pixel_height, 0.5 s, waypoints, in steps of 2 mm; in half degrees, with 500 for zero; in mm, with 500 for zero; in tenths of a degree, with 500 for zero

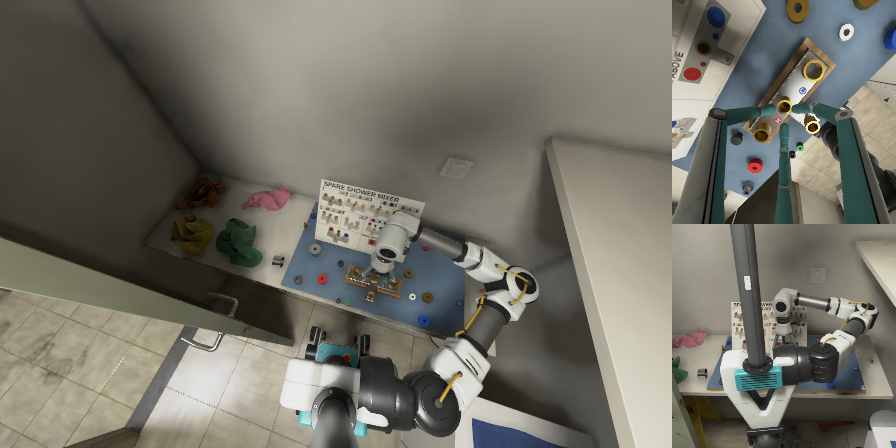R 153 863 275, 0 100 0, -17 0 -99, 28, tips 0 -21 200, 17 10 200, -17 10 199. Base. Camera 1831, 0 86 51, 100 0 0

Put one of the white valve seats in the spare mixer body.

R401283488500500500509t500496500i505503500m495502500
